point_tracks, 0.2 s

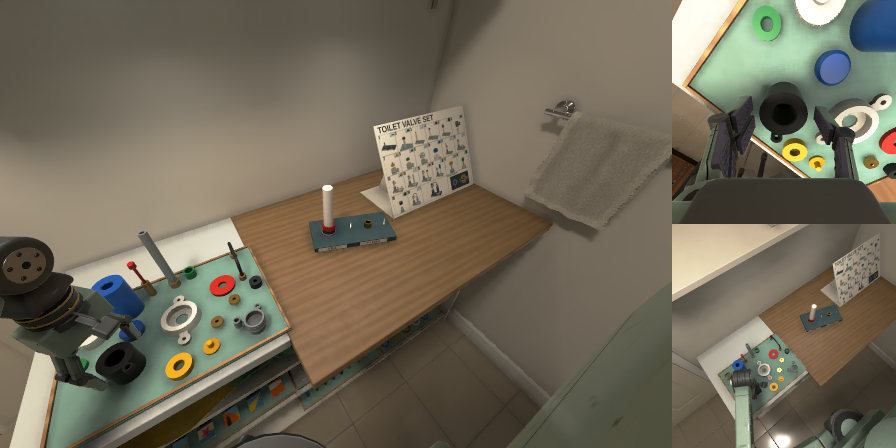R -401 236 460, 0 77 64, 20 -63 75, 74. Base. Camera 1343, 0 -76 -64
0: (67.0, 319.5, 0.383)
1: (87.6, 383.4, 0.425)
2: (132.5, 329.7, 0.496)
base: (0.000, 0.000, 0.000)

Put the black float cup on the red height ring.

0: (71.9, 323.4, 0.390)
1: (91.7, 385.7, 0.432)
2: (135.3, 332.5, 0.503)
